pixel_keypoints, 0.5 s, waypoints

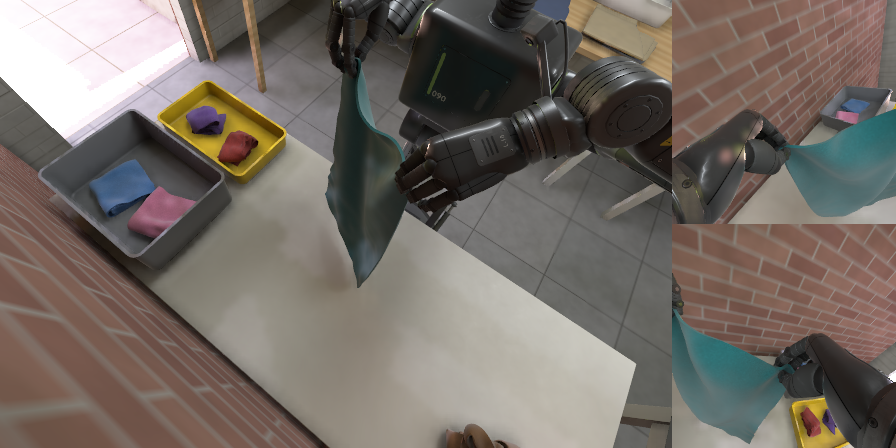R 27 -260 533, -15 72 68, -86 24 -45, 0, tips 15 50 120, 28 54 125, 4 56 125, -12 50 121, -28 52 109. L 102 -65 447, -40 22 89, 86 -24 45, 0, tips 15 -48 121, 16 -58 126, 3 -52 124, -12 -49 122, -28 -51 109. Base. Camera 892, 7 -42 -90

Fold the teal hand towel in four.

R533144516t504521487i492484492m500491495r500500500l500501500 L647383519582437513572441513t505477487i504522491m501507497r500500500l500500500 B500500500
